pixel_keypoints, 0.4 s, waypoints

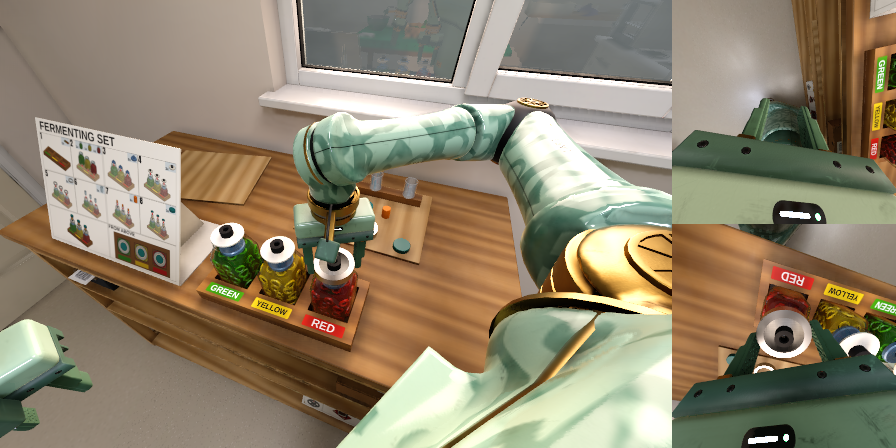R -3 66 454, 0 71 70, -99 11 -11, 69. L -322 199 300, -12 61 78, 71 -50 50, 40. Base. Head -40 45. Camera 522, 0 -71 -71

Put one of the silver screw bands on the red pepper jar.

R496481511514576456481540561 L124738503 B500500500
